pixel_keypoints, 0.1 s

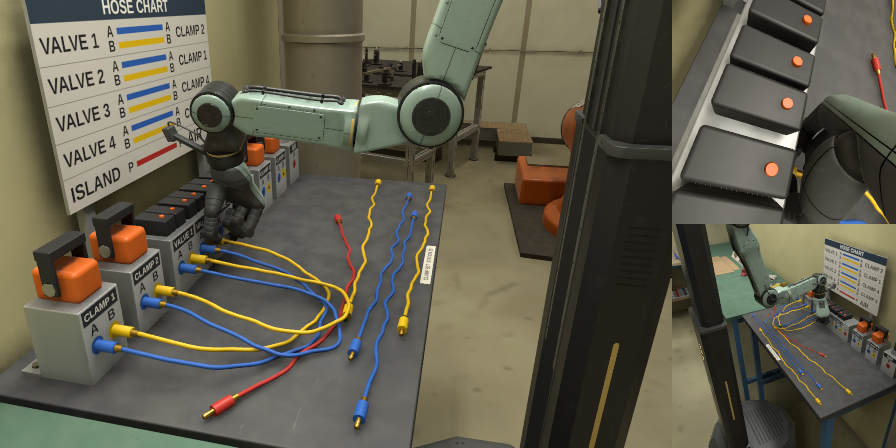R -217 41 984, -27 96 1, 46 12 88, 0, tips 18 43 128, 24 68 131, 8 54 76, -14 52 68. Base. Camera 462, 0 -92 -39

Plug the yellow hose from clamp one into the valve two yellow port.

R401438500379531497388532502t501506497i501494497m500500500r500500500 B500500500
